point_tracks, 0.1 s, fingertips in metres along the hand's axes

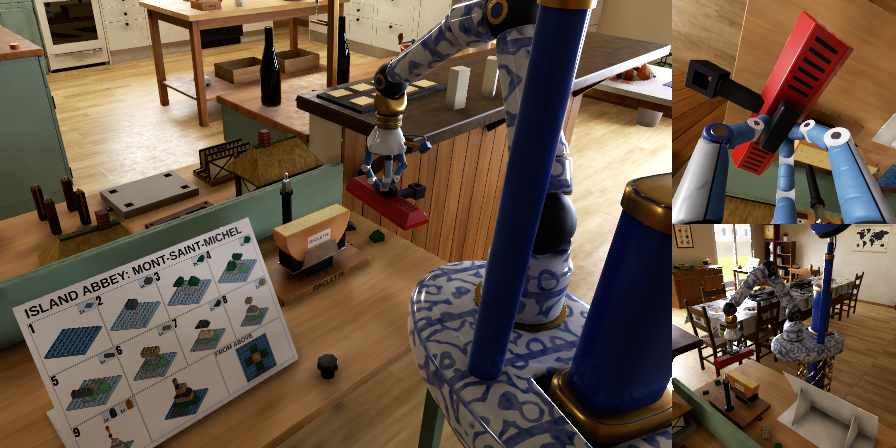R 112 -90 1282, -3 87 50, -83 26 -50, 14, tips 0 -24 147, 8 8 143, -7 8 142. Base. Camera 1573, 2 -86 -51
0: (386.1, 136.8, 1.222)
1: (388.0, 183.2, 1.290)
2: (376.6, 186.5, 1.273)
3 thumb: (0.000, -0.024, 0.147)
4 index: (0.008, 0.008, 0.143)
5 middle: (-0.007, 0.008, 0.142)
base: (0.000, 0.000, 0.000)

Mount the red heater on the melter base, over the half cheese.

0: (379.7, 113.6, 1.212)
1: (378.3, 161.6, 1.280)
2: (374.1, 164.4, 1.266)
3 thumb: (0.000, 0.004, 0.132)
4 index: (0.008, -0.010, 0.137)
5 middle: (-0.007, -0.011, 0.137)
